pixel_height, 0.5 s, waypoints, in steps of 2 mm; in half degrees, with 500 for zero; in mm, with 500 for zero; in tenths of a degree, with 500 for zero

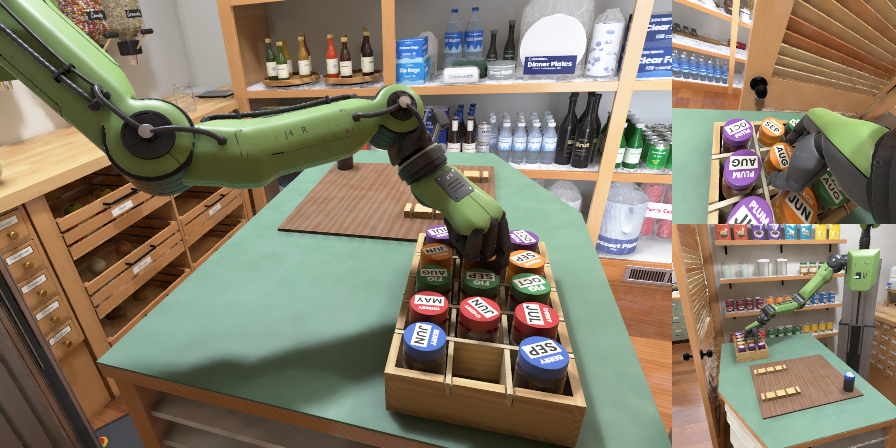R 167 317 479, 18 98 10, 57 -2 -82, 23, tips 17 22 124, 15 75 125, 7 45 63, -10 43 55. Base. Camera 1293, -4 46 89, 100 8 0

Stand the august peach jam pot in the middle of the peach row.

R476260486500499500485t500512497i501487498m500500500r500499501 B500500500
